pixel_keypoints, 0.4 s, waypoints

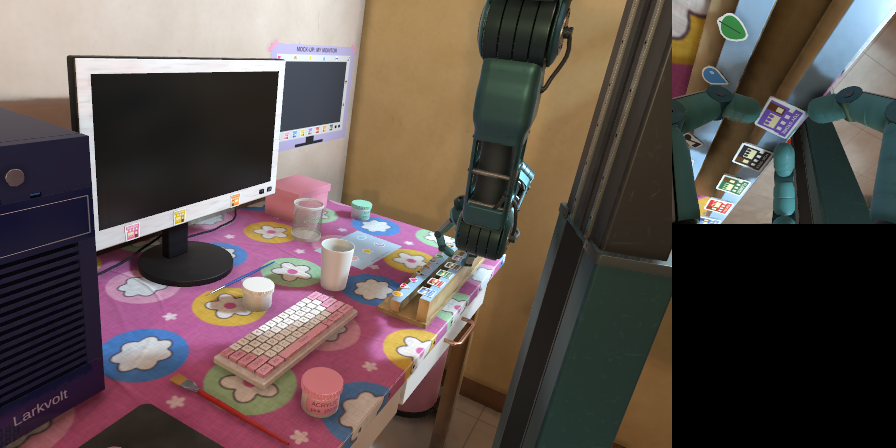R 300 86 1219, -11 93 36, 85 28 -45, 42, tips 0 -29 137, 26 15 137, -26 15 136. Base. Camera 548, 11 -93 -36

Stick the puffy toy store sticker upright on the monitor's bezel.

R634483500613547499634557502t500505500i496497500m504498500 B500500500
